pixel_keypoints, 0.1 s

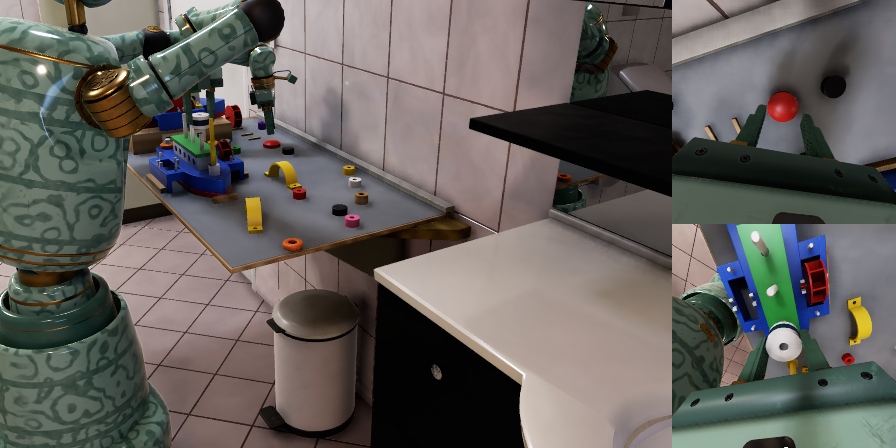R -327 -256 1523, -1 91 41, 85 -20 49, 43. L -194 -286 1879, 11 91 41, 5 41 -91, 49. Base. Camera 1331, 2 -91 -40

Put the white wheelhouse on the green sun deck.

R361265500353343501376338499 L428296500434361495435350505 B500500500
